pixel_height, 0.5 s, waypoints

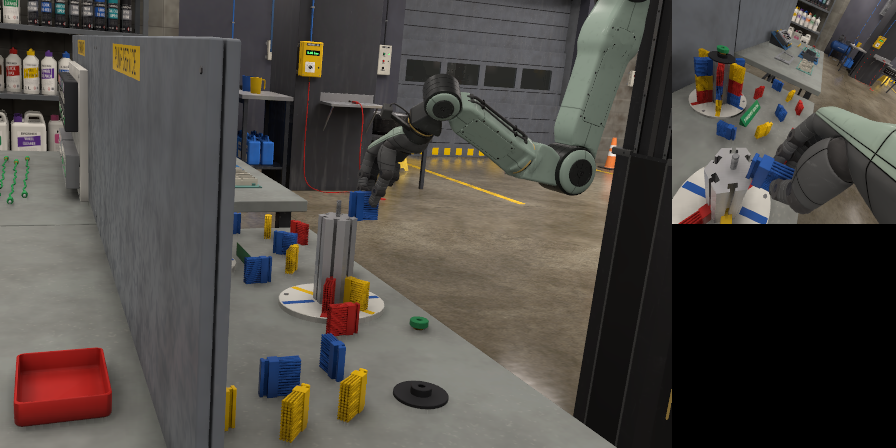R 94 275 1456, -23 97 -8, -34 0 94, 14, tips 19 38 148, 31 71 150, 8 71 150, -14 52 67. Base. Camera 510, 2 23 97, 100 -7 0

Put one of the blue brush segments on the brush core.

R365252112500500500487t502518494i498490497m499491496r500500500
